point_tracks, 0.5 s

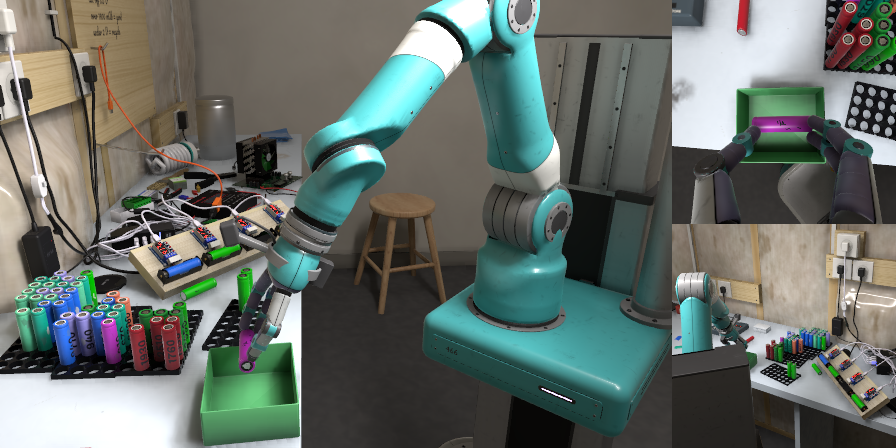R -94 129 633, -46 87 20, -17 -31 94, 47, tips 0 -31 122, 10 30 123, -10 30 123. Camera 427, 0 -94 -34
0: (299.6, 245.3, 0.609)
1: (254.5, 349.2, 0.602)
2: (252.8, 320.6, 0.664)
3: (0.000, -0.031, 0.122)
4: (0.010, 0.030, 0.123)
5: (-0.010, 0.030, 0.123)

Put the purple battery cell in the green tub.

0: (300.8, 259.8, 0.614)
1: (255.9, 359.6, 0.613)
2: (254.6, 336.7, 0.662)
3: (0.000, -0.005, 0.114)
4: (0.010, 0.010, 0.118)
5: (-0.010, 0.009, 0.118)
